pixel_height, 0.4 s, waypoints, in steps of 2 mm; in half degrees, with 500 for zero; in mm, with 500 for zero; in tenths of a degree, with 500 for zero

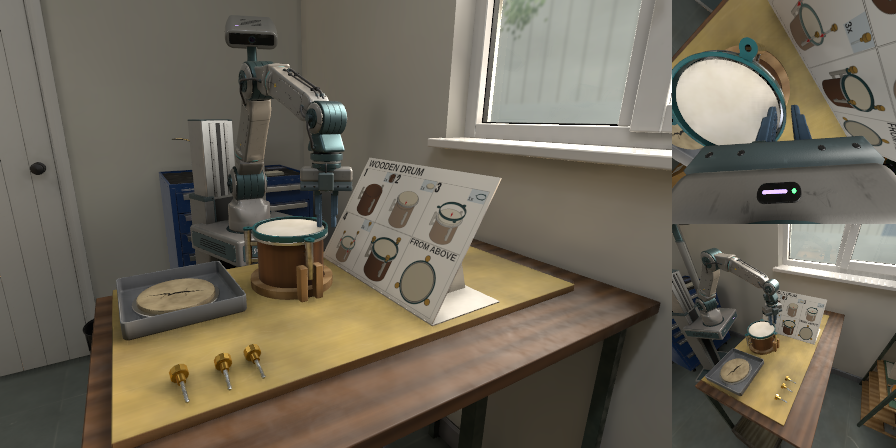R -21 227 838, 0 100 -1, 100 0 0, 20. Base. Camera 1252, 0 27 96, 100 0 0

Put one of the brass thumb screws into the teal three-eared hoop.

R317206533495528496507 B500500500
